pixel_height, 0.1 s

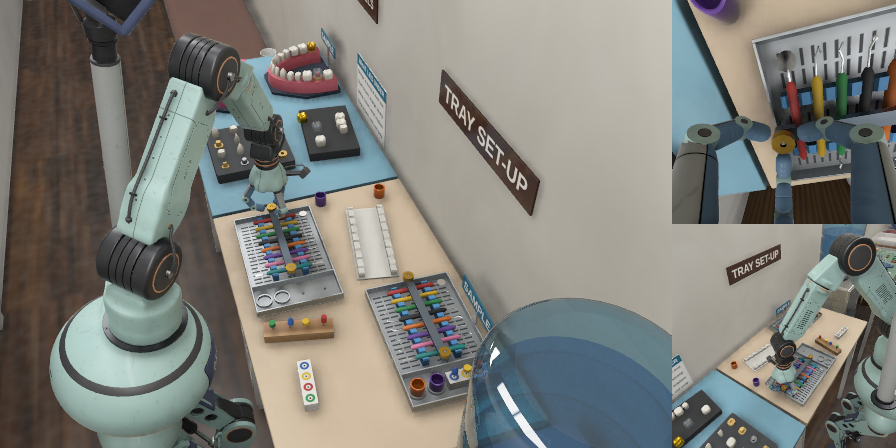R -187 1130 1297, -1 100 1, -44 0 -90, 33, tips 0 -25 133, 21 12 133, -21 12 133. Base. Camera 1168, -1 67 74, 100 2 0

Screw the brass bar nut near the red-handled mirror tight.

R271209039500502500494t500506500i496498500m504498500 B500500500
